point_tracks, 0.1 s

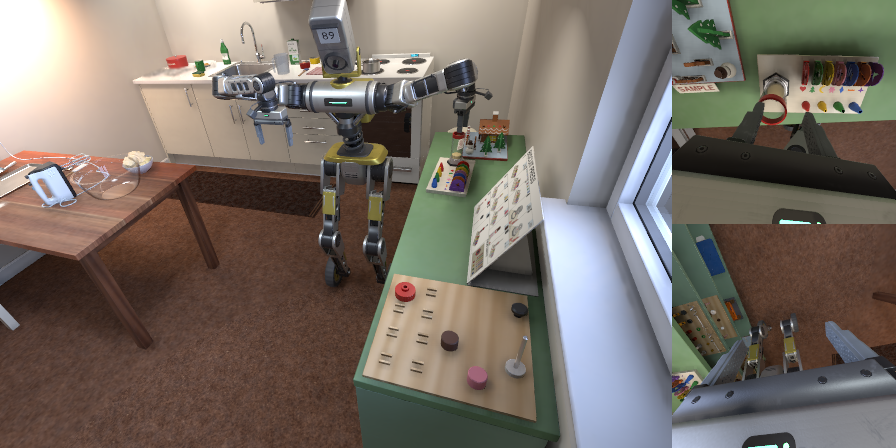R -220 -303 1345, 10 80 59, -93 -13 34, 110. L 532 -409 1539, 9 80 59, -58 53 -62, 54. Base. Camera 831, -10 -80 -59
0: (268.3, 108.2, 1.275)
1: (290.8, 141.4, 1.323)
2: (259.8, 139.5, 1.367)
10: (464.8, 97.1, 1.468)
11: (458.2, 129.0, 1.516)
12: (464.6, 122.6, 1.562)
base: (0.000, 0.000, 0.000)

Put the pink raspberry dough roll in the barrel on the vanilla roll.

0: (268.3, 108.3, 1.274)
1: (290.8, 141.4, 1.323)
2: (259.8, 139.6, 1.367)
10: (469.0, 104.3, 1.445)
11: (461.8, 136.4, 1.494)
12: (469.0, 129.9, 1.538)
